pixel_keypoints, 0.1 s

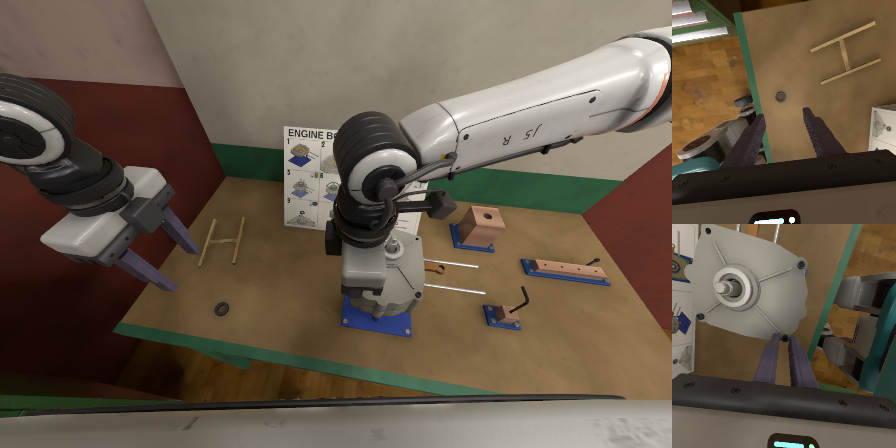R 33 108 394, 0 63 77, -5 77 -63, 16. L -277 74 396, 0 63 77, 15 -76 63, 62. Base. Camera 549, 0 -63 -77

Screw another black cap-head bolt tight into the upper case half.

R523535498515574504519609493 L296496500 B500500500
